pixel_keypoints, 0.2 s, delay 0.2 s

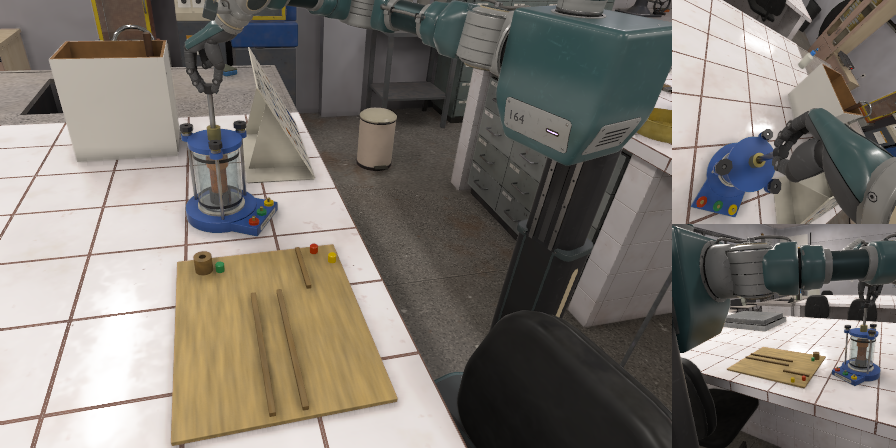R -271 -292 1010, -3 83 55, -93 -22 29, 13, tips 15 30 124, 24 58 125, 6 60 125, -10 43 56, -22 41 51. Base. Camera 644, 4 -83 -55

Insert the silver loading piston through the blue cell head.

R366211505377300507368298503t500516495i498492497m500492496r500500500l501499500 B500500500
